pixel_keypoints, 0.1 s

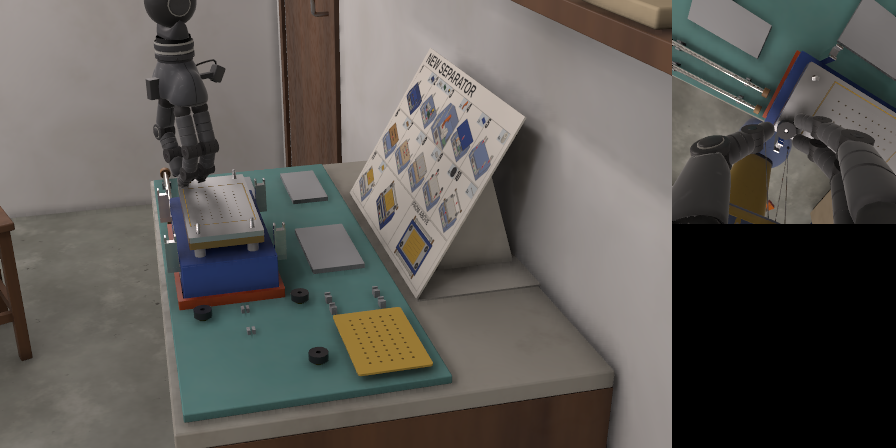R -241 -89 1476, 2 92 40, 61 31 -73, 24, tips 0 -24 176, 15 22 178, -15 23 178. Base. Camera 650, -2 -91 -41

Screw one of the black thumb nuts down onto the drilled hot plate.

R343305499339412494359418504t500501500i500500500m500500500
